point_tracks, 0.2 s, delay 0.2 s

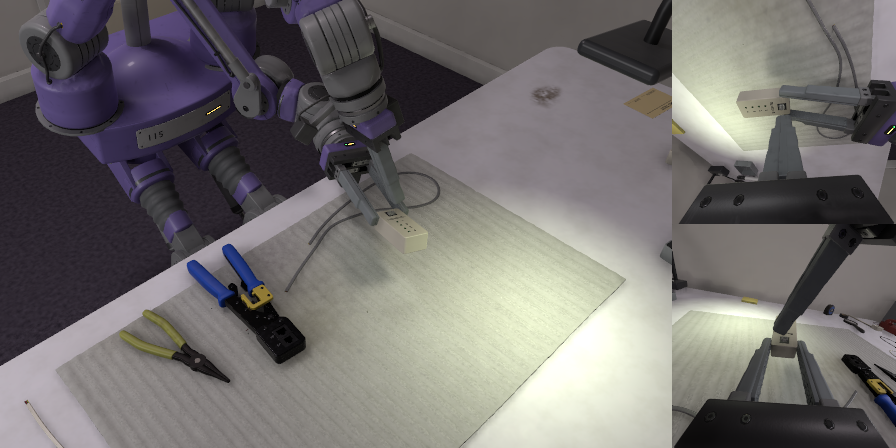R 71 -16 903, 42 70 -57, -89 19 -42, 37. L 81 -43 880, 34 72 60, -45 -44 78, 0. Camera 679, 0 -73 -68
0: (348.3, 156.8, 0.972)
1: (402.3, 208.0, 0.915)
2: (367.8, 215.4, 0.891)
10: (367.1, 120.0, 0.808)
11: (390.0, 188.9, 0.888)
12: (397.5, 194.7, 0.873)

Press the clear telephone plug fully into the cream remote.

0: (348.2, 159.6, 0.967)
1: (392.7, 213.1, 0.903)
2: (380.7, 215.9, 0.894)
10: (372.1, 46.9, 0.809)
11: (388.6, 118.7, 0.901)
12: (408.5, 130.8, 0.861)
